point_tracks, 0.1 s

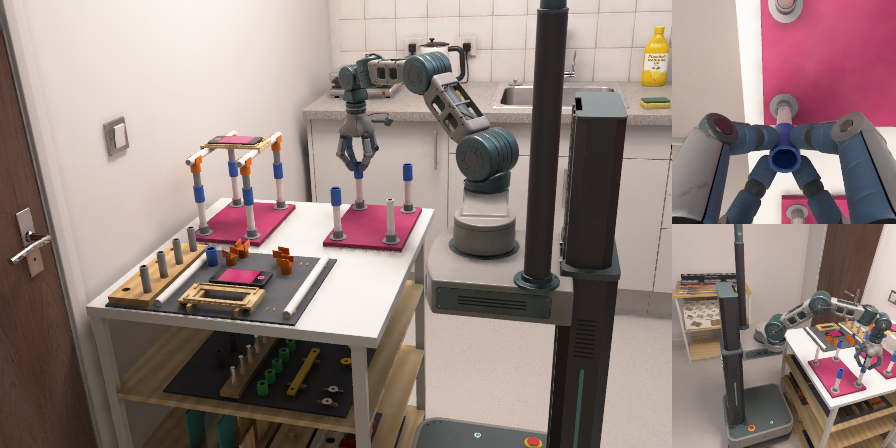R 67 -177 2068, 5 93 38, -87 23 -43, 23, tips 0 -20 156, 21 0 155, 0 22 156, -21 0 156. Base. Camera 1578, -6 -92 -38
0: (355.7, 124.3, 2.022)
1: (363.6, 162.3, 2.077)
2: (351.2, 165.0, 2.058)
3: (0.000, -0.020, 0.156)
4: (0.021, 0.000, 0.155)
5: (0.000, 0.022, 0.156)
6: (-0.021, 0.000, 0.156)
base: (0.000, 0.000, 0.000)

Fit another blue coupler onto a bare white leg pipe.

0: (355.7, 124.4, 2.023)
1: (364.4, 162.2, 2.078)
2: (350.3, 165.3, 2.057)
3: (0.000, -0.024, 0.156)
4: (0.025, 0.000, 0.155)
5: (0.000, 0.026, 0.156)
6: (-0.025, 0.000, 0.156)
